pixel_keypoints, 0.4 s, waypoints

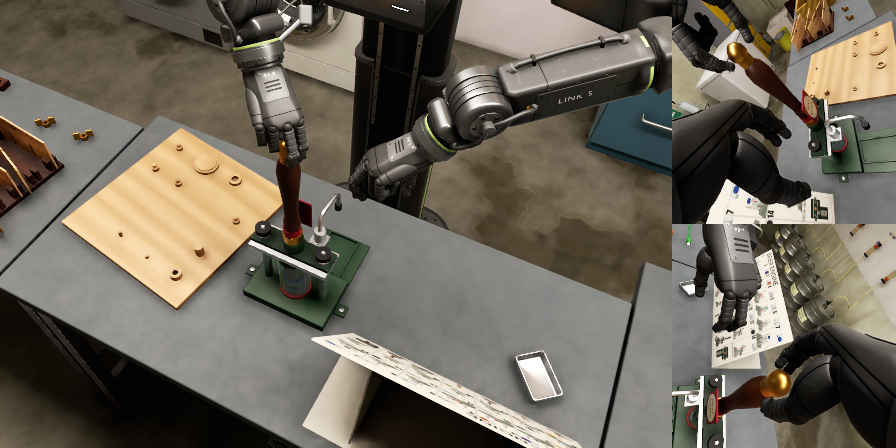R -67 -107 809, -3 58 82, 40 75 -52, 34, tips 13 16 104, 19 63 105, 6 63 106, -8 34 56, -18 33 49. L 70 -49 859, -3 59 81, 100 -3 6, 50, tips 12 -8 104, 20 -70 106, 5 -71 105, -8 -34 56, -18 -33 50. Base. Camera 985, 2 -59 -81

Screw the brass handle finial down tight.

R445280499431380484469388513t500500500i500500500m500500500r500500500l500500500 L555360500569447500525449500t500500500i500501500m500501500r500500500l500500500 B500500500
